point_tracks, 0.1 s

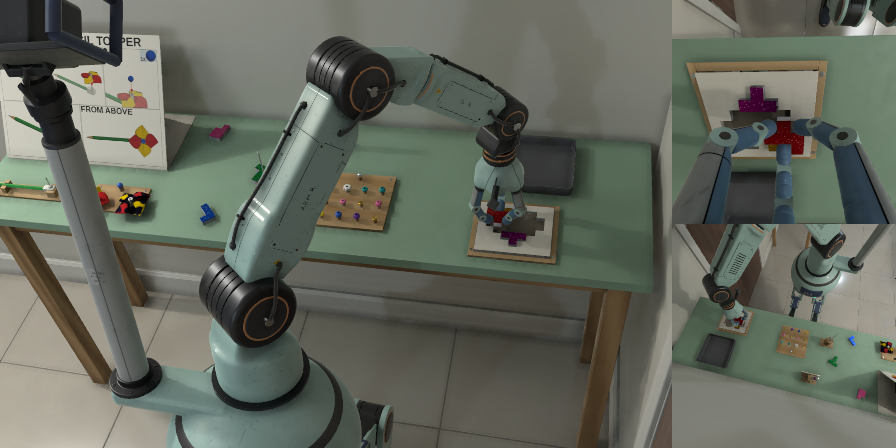R 317 -20 1600, 13 69 71, -71 -44 55, 23, tips 0 -19 147, 17 10 147, -17 10 146. Base. Camera 1239, -12 -67 -73
0: (498.2, 167.7, 1.514)
1: (506.7, 217.7, 1.588)
2: (488.6, 208.1, 1.611)
3: (0.000, -0.019, 0.147)
4: (0.017, 0.010, 0.147)
5: (-0.017, 0.010, 0.146)
base: (0.000, 0.000, 0.000)

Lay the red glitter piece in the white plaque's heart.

0: (498.5, 169.3, 1.518)
1: (506.3, 219.3, 1.592)
2: (488.9, 210.0, 1.615)
3: (0.000, -0.018, 0.146)
4: (0.017, 0.010, 0.146)
5: (-0.016, 0.009, 0.147)
